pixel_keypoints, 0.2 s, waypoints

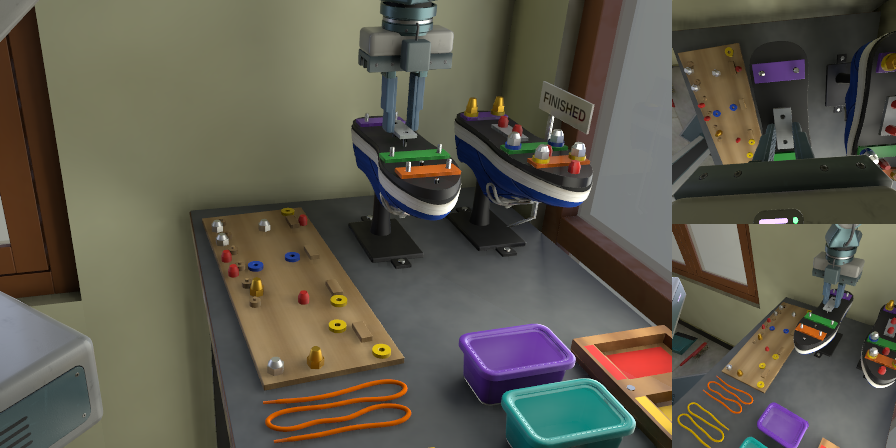R 86 -137 897, -2 89 45, 96 -10 25, 23. Base. Camera 1229, 3 -90 -44

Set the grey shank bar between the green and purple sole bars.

R569215503556352506570350499 B500500500
